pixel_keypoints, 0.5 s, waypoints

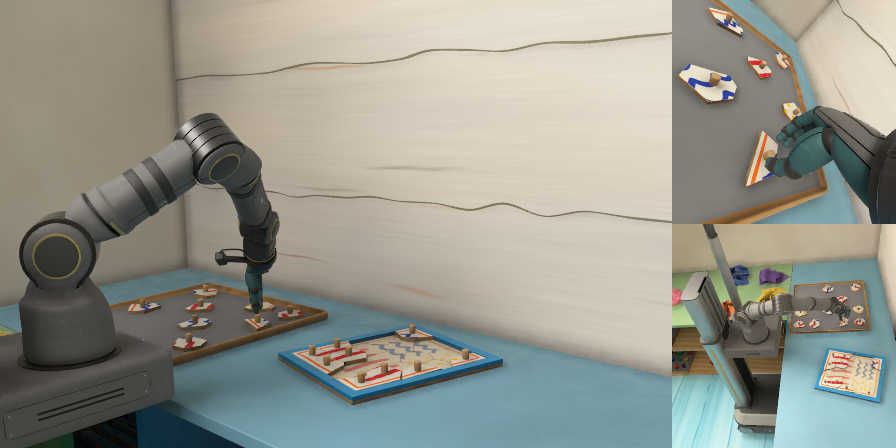R -165 169 1612, 3 99 16, -13 -16 98, 26, tips 13 20 104, 17 59 105, 4 59 105. Base. Camera 1228, -3 -99 -16

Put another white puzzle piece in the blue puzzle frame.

R417549502420638500419628503t500500500i500499500m500501500 B500500500
